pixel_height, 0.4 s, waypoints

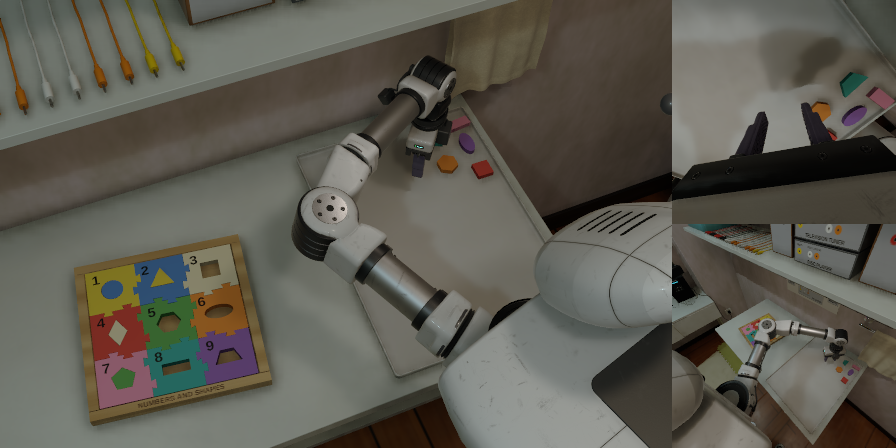R 171 1344 1061, 0 100 0, 30 0 95, 47. Base. Camera 1426, 0 83 56, 100 -1 0

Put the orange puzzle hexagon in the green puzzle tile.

R447150060501485500500 B500499500
